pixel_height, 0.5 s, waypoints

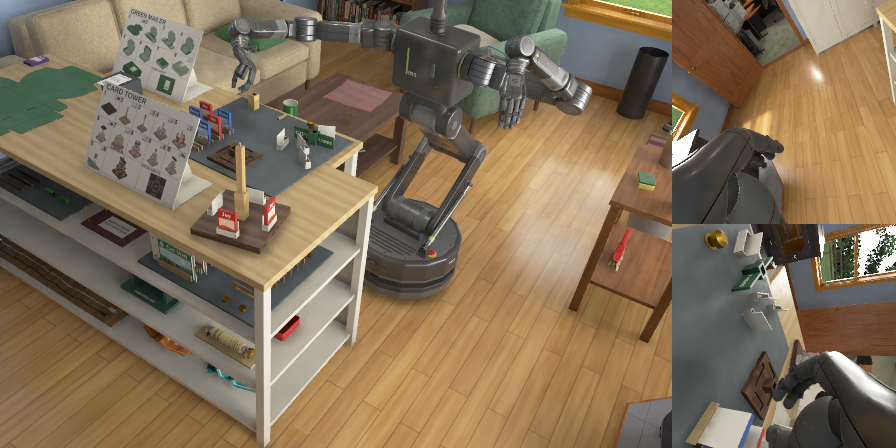R -297 1009 2149, -39 77 -51, 79 -2 -62, 25, tips 14 27 124, 24 67 126, 7 66 125, -10 40 66, -22 39 60. L 597 889 1795, 0 100 0, 17 0 98, 96, tips 15 12 123, 21 -106 124, 4 -106 125, -13 -107 122, -28 -104 102. Base. Camera 1183, 4 60 80, 100 -7 0

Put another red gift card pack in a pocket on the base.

R226090155503569497501t500500500i500500500m500500500r500501500l500500500 L501115294 B500500500
